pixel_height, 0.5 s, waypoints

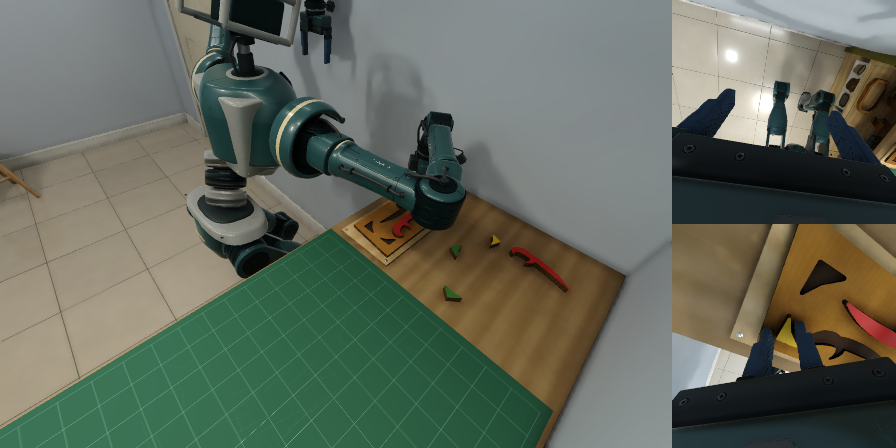R 263 548 712, -4 100 -3, -12 -4 -99, 26. L -60 308 1162, 0 100 0, 67 0 -74, 110. Base. Camera 578, 2 70 72, 100 -4 0

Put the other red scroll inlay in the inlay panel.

R430189060501472501503 L315054270 B500499500
